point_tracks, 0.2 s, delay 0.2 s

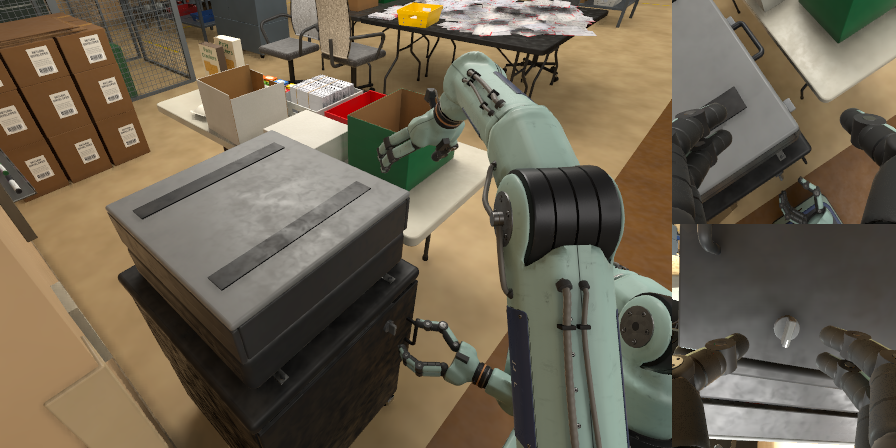R 215 317 1091, -81 -35 47, -57 68 -47, 71, tips 0 -48 177, 15 46 178, -15 46 178. L 179 -156 930, -21 30 93, 96 -14 26, 115, tips 0 69 177, 15 -68 178, -15 -68 178. Camera 1637, -4 -77 -64
0: (453.9, 359.7, 1.034)
1: (420.4, 324.3, 1.112)
2: (404.7, 351.0, 1.070)
3: (0.000, -0.048, 0.177)
4: (0.015, 0.046, 0.178)
5: (-0.015, 0.046, 0.178)
10: (432.9, 130.6, 0.818)
11: (436.0, 154.1, 0.948)
12: (384.2, 159.8, 0.913)
13: (0.000, 0.069, 0.177)
14: (0.015, -0.068, 0.178)
15: (-0.015, -0.068, 0.178)

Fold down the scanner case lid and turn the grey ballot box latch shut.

0: (469.5, 365.0, 1.022)
1: (434.6, 328.5, 1.100)
2: (419.1, 356.1, 1.057)
5: (-0.015, 0.047, 0.178)
10: (432.7, 130.6, 0.818)
11: (436.0, 154.1, 0.947)
12: (384.0, 159.7, 0.913)
13: (0.000, 0.069, 0.176)
